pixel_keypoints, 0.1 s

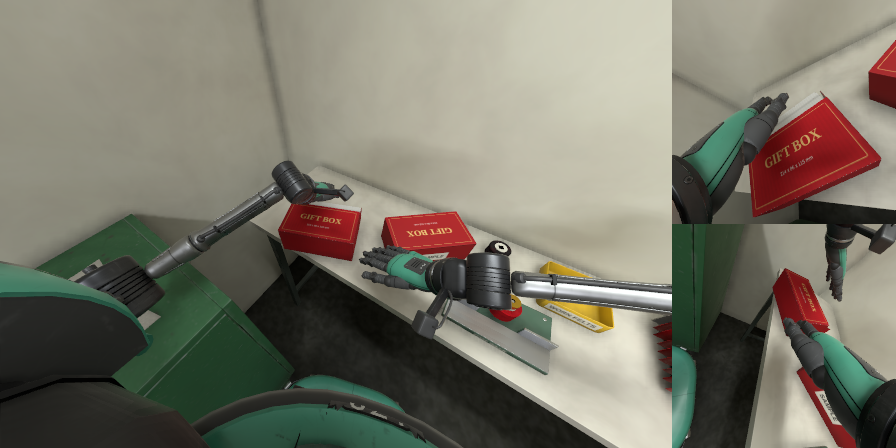R 131 151 498, 2 66 75, -63 -58 52, 30, tips 55 104 74, 27 143 97, 5 154 102, -17 145 97, -40 123 85. L -43 -26 637, 2 66 75, -22 74 -64, 32, tips 61 -101 76, 26 -143 97, 4 -153 102, -18 -145 97, -40 -123 86. Base. Head 15 45. Camera 1354, -2 -66 -75

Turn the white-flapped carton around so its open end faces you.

R570558500565610504550590497t500500500i500500501m500500500r500500500l500500500 L481434500479506471488466527t510582536i495511508m500516506r504507505l504498498 B500500500
